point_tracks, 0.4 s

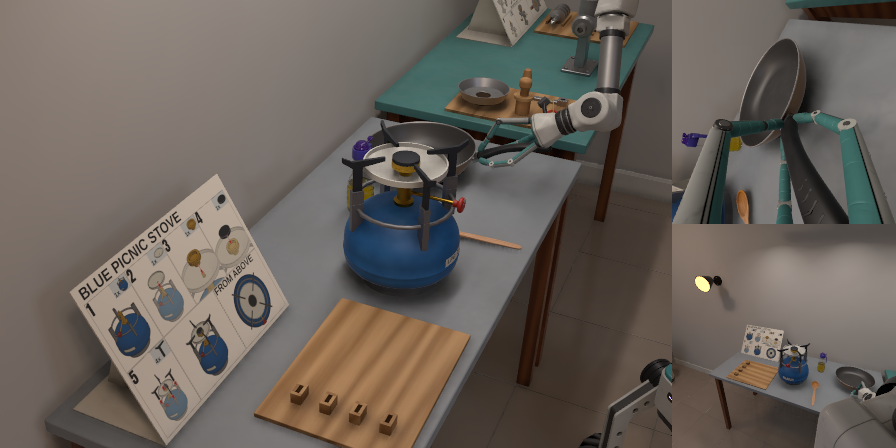R 359 -177 2189, -81 28 51, 48 81 32, 21, tips 0 -7 195, 19 11 199, -18 12 199. Base. Camera 1089, 1 -85 -53
0: (526.4, 134.8, 2.128)
1: (477.6, 144.0, 2.183)
2: (484.8, 158.0, 2.196)
3: (0.000, -0.007, 0.195)
4: (0.019, 0.011, 0.199)
5: (-0.018, 0.012, 0.199)
base: (0.000, 0.000, 0.000)

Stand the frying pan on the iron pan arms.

0: (528.0, 125.9, 2.116)
1: (478.7, 134.4, 2.169)
2: (485.5, 148.7, 2.183)
3: (0.000, 0.006, 0.189)
4: (-0.020, -0.009, 0.180)
5: (0.021, -0.010, 0.180)
